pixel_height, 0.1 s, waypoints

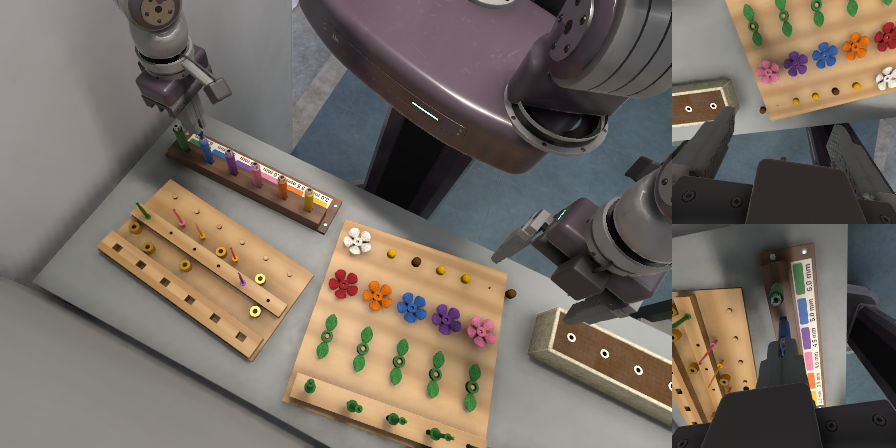R -181 519 408, 1 100 1, 43 -1 90, 4. L 285 417 127, 1 100 0, -71 1 70, 94. Base. Camera 663, 9 91 41, 99 -10 0

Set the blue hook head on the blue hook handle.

R194126132501500502496 L539280247500500501500 B501501500
